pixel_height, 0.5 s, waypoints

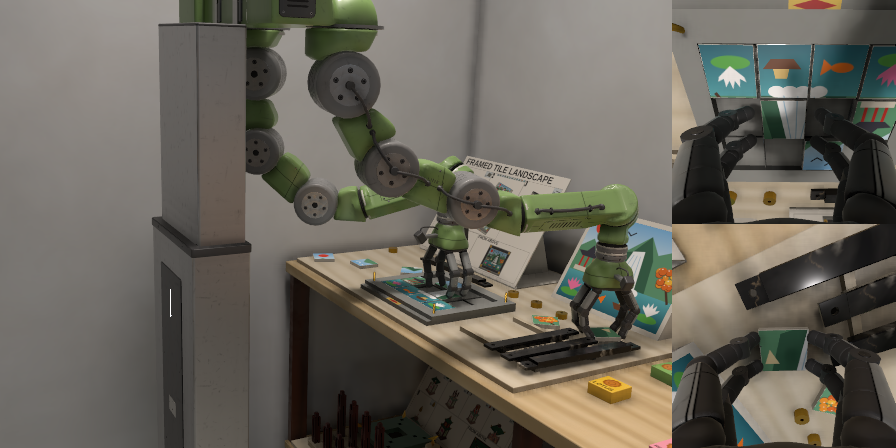R 554 545 1479, 0 100 0, -99 0 -13, 50, tips 19 -33 146, 18 33 146, -18 33 146, -18 -33 146. L 266 529 1695, 0 100 0, -44 0 90, 65, tips 19 40 147, 18 -41 147, -18 -40 147, -18 40 147. Base. Camera 581, 1 22 97, 100 -3 0

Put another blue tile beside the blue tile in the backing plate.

R566294090501456500485t500508498i500487497m500488497r500513497 L434260089500584500501t500499500i500499500m500500500r500500500 B500500500
